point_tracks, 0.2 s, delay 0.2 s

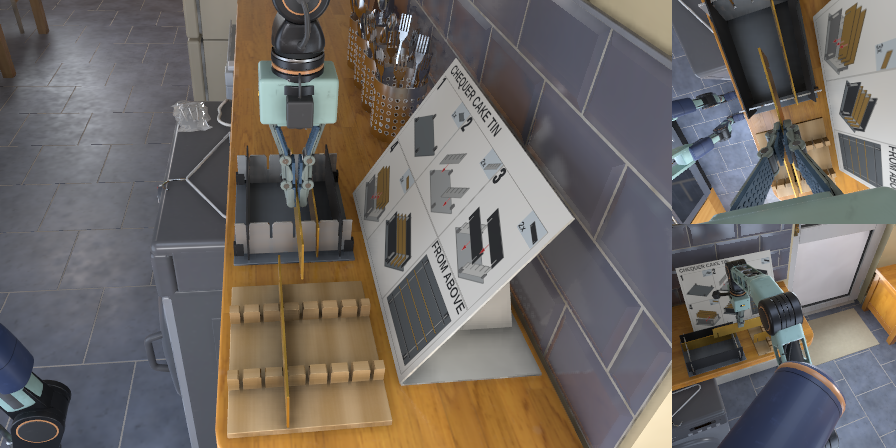R -56 -46 797, -5 78 62, 99 -4 13, 2. Base. Camera 604, 5 -79 -62
0: (296.3, 114.2, 0.722)
1: (287.8, 190.8, 0.796)
2: (303.3, 190.4, 0.799)
base: (0.000, 0.000, 0.000)

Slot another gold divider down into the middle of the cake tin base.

0: (292.0, 84.8, 0.795)
1: (285.2, 157.1, 0.870)
2: (298.2, 156.8, 0.872)
